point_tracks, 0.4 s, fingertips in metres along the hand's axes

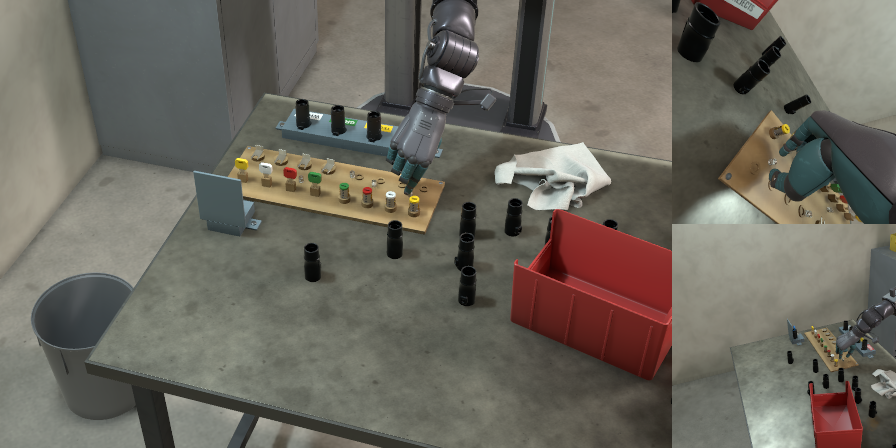R 132 -74 1846, -22 68 70, -31 63 -71, 7, tips 15 29 122, 15 66 123, 7 36 87, -9 31 78, -18 32 70. Base. Camera 1192, -3 -75 -66
0: (430.2, 129.7, 1.763)
1: (412.7, 176.1, 1.856)
2: (408.6, 185.5, 1.837)
3 thumb: (0.015, 0.029, 0.122)
4 index: (0.015, 0.066, 0.123)
5 middle: (0.007, 0.036, 0.087)
6 ring: (-0.009, 0.031, 0.078)
7 little: (-0.018, 0.032, 0.070)
base: (0.000, 0.000, 0.000)

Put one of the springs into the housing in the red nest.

0: (429.8, 135.8, 1.771)
1: (412.4, 181.7, 1.865)
2: (408.3, 191.0, 1.845)
4 index: (0.015, 0.065, 0.122)
5 middle: (0.007, 0.037, 0.086)
6 ring: (-0.009, 0.031, 0.077)
